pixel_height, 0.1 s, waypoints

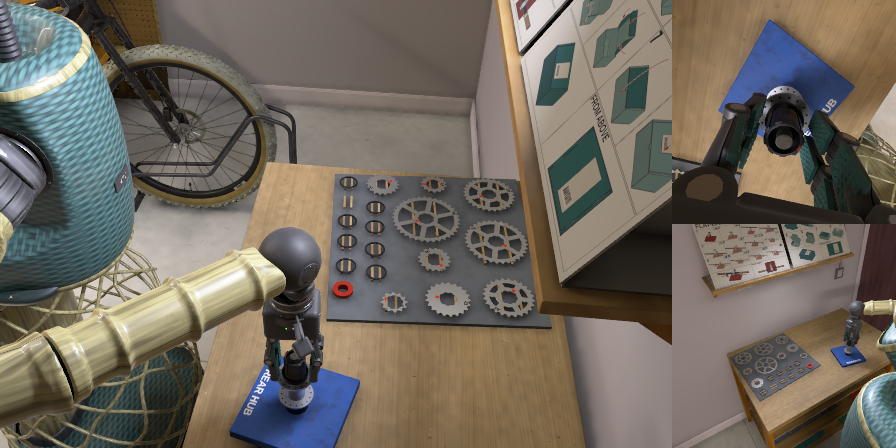R -54 907 671, 0 100 0, -100 0 3, 48. Camera 1044, 1 67 74, 100 -1 0

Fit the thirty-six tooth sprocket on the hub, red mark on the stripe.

R297338182499500499500
